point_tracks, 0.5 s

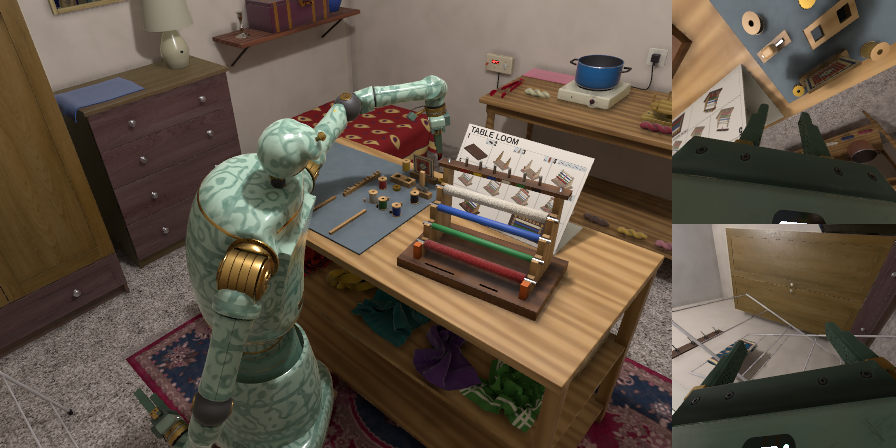R -526 480 1428, -72 -63 29, 2 40 92, 110. L 359 -273 1794, 19 82 54, 4 -55 83, 43. Base. Camera 1767, -7 -83 -56
0: (173.4, 427.3, 1.393)
1: (137.7, 392.8, 1.369)
2: (154.4, 397.3, 1.488)
10: (434.6, 112.9, 1.729)
11: (436.3, 141.3, 1.820)
12: (438.6, 149.0, 1.768)
base: (0.000, 0.000, 0.000)

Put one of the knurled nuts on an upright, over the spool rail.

0: (173.4, 427.3, 1.393)
1: (137.7, 392.9, 1.369)
2: (154.4, 397.3, 1.488)
10: (442.4, 134.1, 1.809)
11: (438.6, 160.4, 1.903)
12: (443.6, 168.3, 1.851)
